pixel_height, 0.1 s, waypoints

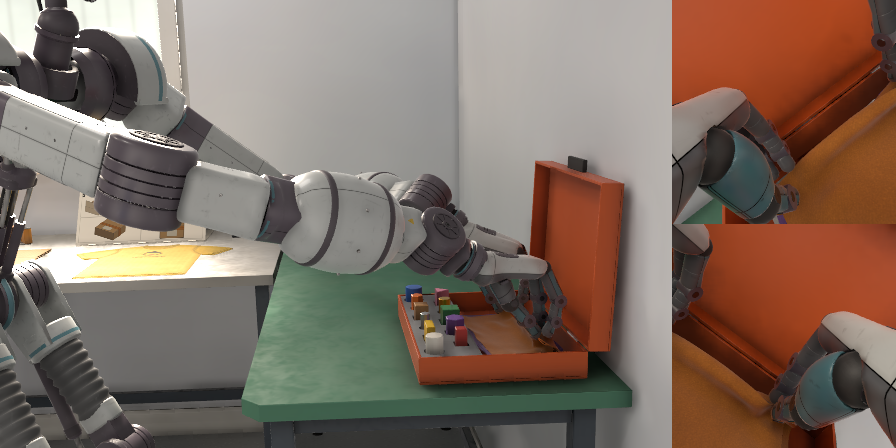R 322 397 1162, 37 93 7, 91 -38 18, 0, tips 21 50 155, 31 65 156, 5 65 155. L 316 411 1350, 20 98 -4, -97 20 16, 17, tips 21 -39 153, 30 -76 155, 6 -76 154. Camera 461, -1 18 98, 100 4 0

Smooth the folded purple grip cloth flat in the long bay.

R537324064500500499500t502518495i499488495m501495498 L509305040500500503499t500500499i500500500
